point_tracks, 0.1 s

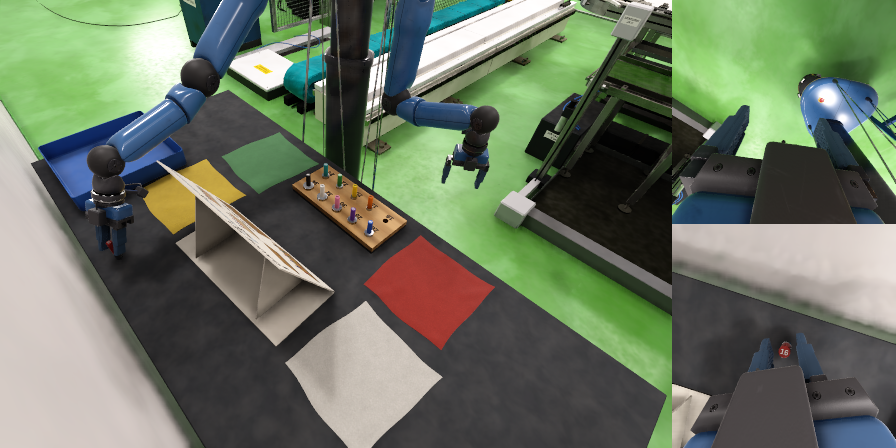R -571 59 908, -18 91 38, -95 -26 18, 35. L 401 -139 1147, -3 66 75, -98 -17 11, 94. Base. Camera 786, 3 -66 -75
0: (108.1, 202.4, 0.863)
1: (120.1, 249.1, 0.903)
2: (102.0, 243.3, 0.913)
10: (471.4, 149.4, 1.057)
11: (441.6, 177.1, 1.153)
12: (477.6, 182.7, 1.141)
base: (0.000, 0.000, 0.000)

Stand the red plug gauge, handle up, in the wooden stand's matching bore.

0: (108.2, 202.4, 0.863)
1: (114.3, 247.3, 0.907)
2: (107.8, 245.2, 0.910)
